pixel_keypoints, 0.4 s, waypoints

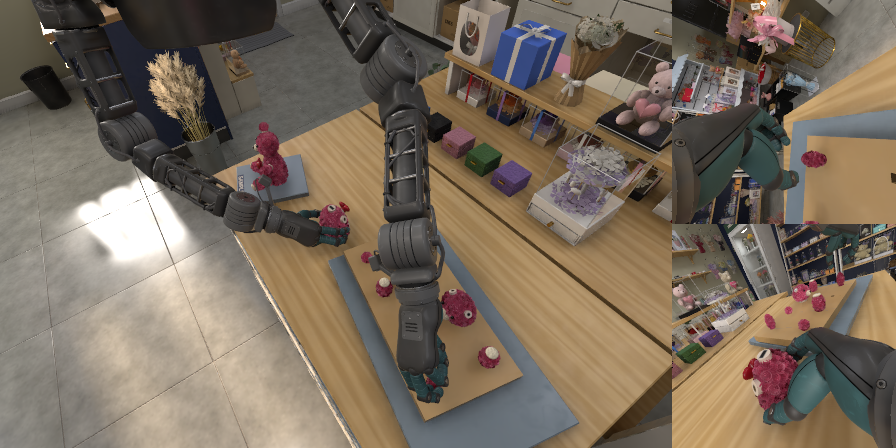R -10 -1 894, 67 -9 74, 65 55 -53, 75, tips 16 2 124, 24 91 125, 6 93 125, -10 43 55. L 163 239 578, 56 67 49, 41 -74 54, 40, tips 15 -20 124, 24 -74 125, 6 -75 125, -10 -40 66. Base. Camera 729, -9 -62 -78

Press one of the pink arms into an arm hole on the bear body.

R459506504484486499505512508t500557485i497471497m500472495r500500500 L565666523603695523593751519t500500500i500500500m500501500r500500500 B500500500
